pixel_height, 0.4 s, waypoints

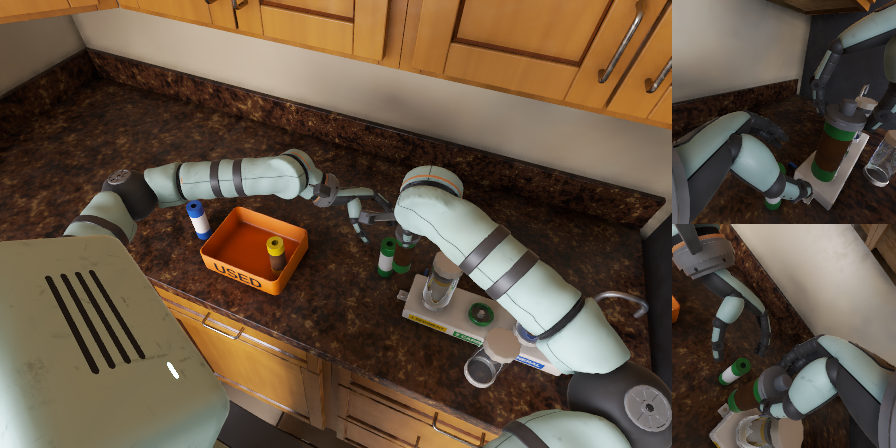R 131 538 436, 0 100 0, 25 0 97, 37, tips 13 12 105, 19 61 105, 3 61 105. L 88 591 481, 50 64 -58, -75 0 -66, 56, tips 12 -5 104, 18 -73 105, 3 -73 105. Base. Camera 777, 1 77 64, 100 -1 0

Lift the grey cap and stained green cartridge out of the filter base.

R407231237499500500485t502526494i499484495m501491498 L378228186500500500499t500500500i500500500m500500500 B500500500
